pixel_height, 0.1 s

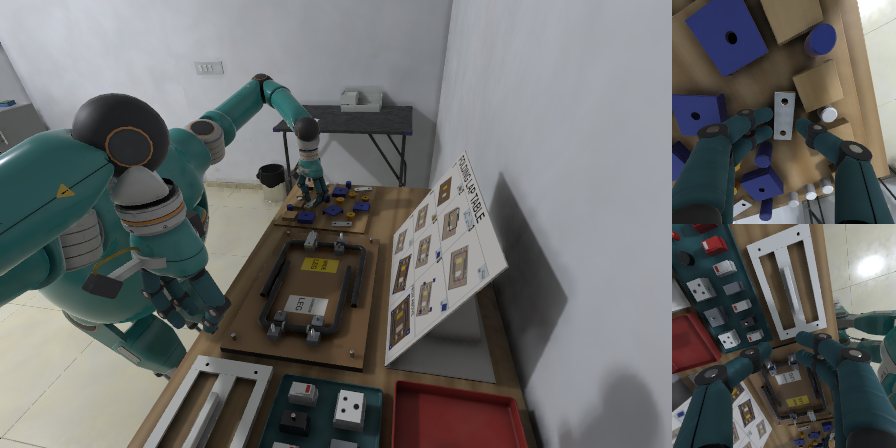R -190 325 288, 0 100 0, -90 0 43, 26, tips 0 -22 145, 12 21 147, -12 20 147. L -96 535 963, 0 100 0, -76 0 65, 25, tips 0 22 145, 12 -20 146, -12 -20 147. Base. Camera 563, -2 55 83, 100 4 0

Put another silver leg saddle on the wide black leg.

R195316238500500500499t500500500i500500500m500500500 L312198029500500500492t500495500i500505500m500505500 B500500500
